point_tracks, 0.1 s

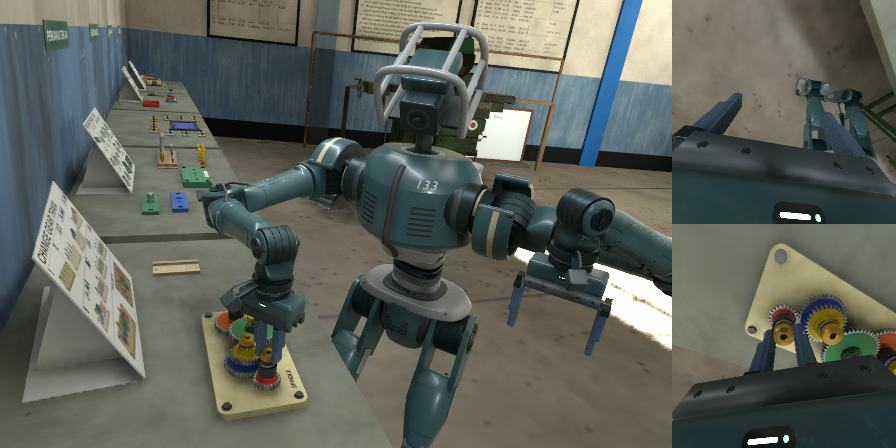R -121 229 859, -10 93 35, -85 -26 45, 25. L 350 176 784, -9 93 35, -83 -27 50, 110. Base. Camera 607, 10 -93 -34
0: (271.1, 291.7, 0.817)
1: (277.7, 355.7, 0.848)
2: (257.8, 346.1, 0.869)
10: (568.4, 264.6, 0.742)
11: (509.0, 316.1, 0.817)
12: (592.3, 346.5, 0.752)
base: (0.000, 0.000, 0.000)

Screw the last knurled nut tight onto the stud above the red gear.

0: (271.3, 291.5, 0.818)
1: (271.6, 356.5, 0.845)
2: (263.7, 345.7, 0.872)
10: (568.4, 264.6, 0.742)
11: (509.0, 316.2, 0.816)
12: (592.3, 346.6, 0.752)
